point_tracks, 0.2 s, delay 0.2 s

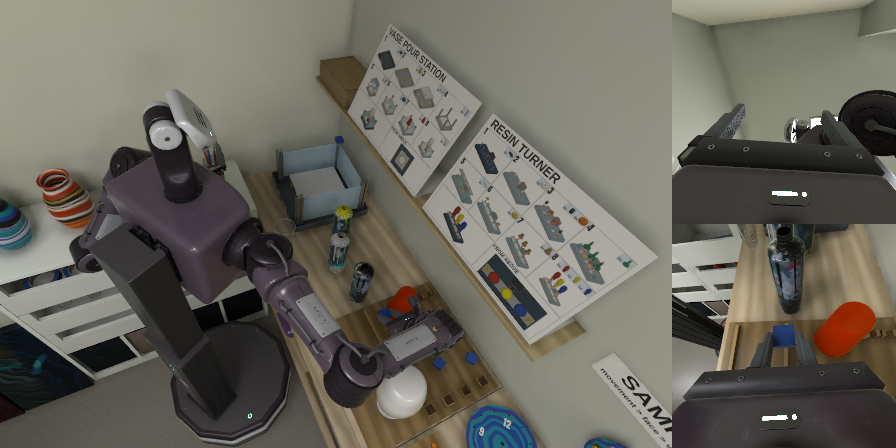R 153 273 1120, -45 -8 89, 86 -31 41, 30. L -394 -196 1072, 9 -62 -78, -81 41 -42, 110. Base. Camera 1174, 9 -62 -78
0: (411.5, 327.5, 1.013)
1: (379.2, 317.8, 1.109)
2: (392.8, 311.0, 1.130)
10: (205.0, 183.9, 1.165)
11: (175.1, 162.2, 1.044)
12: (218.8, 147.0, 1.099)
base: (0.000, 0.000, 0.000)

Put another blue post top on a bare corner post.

0: (379.6, 312.4, 0.982)
1: (351.5, 301.4, 1.080)
2: (357.0, 298.3, 1.089)
10: (204.8, 183.7, 1.164)
11: (174.9, 162.0, 1.043)
12: (218.7, 146.8, 1.099)
